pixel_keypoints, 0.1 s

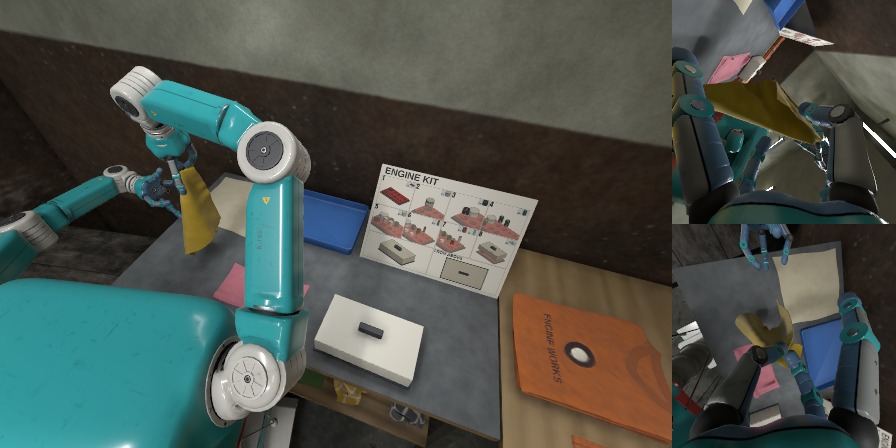R -371 -144 733, -12 41 91, 97 -15 19, 0, tips 0 -3 124, 75 0 122, 0 10 124, -75 0 122. L -495 -86 930, 94 27 -21, 35 -68 65, 47, tips 0 30 123, 96 0 108, 0 -30 123, -94 0 111. Base. Camera 782, 3 -69 -72

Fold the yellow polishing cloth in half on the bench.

R327359500t500513492i501500500m500480488r500500500 L307442500347446503330468497t500501500i500500500m500500500r497500498 B500500500
